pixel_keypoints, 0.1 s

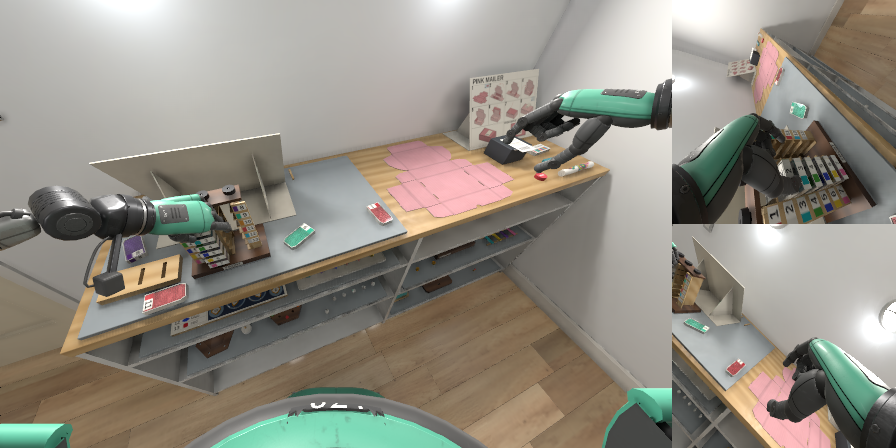R 344 -131 405, -23 43 87, -59 -77 23, 38, tips 15 10 124, 15 83 125, 6 44 74, -10 40 66, -22 39 59. L -281 22 497, -18 26 95, -93 28 -25, 38, tips 16 -10 124, 16 -83 126, 6 -43 74, -10 -40 66, -21 -39 59. Base. Head 0 45. Camera 548, 0 -68 -73

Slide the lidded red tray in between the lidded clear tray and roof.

R774295500702409498675372501t501500500i500500500m500500500r500501500l500501500 L348488501360517502385507499t499500500i500500500m500500500r500500499l500500500 B500500500
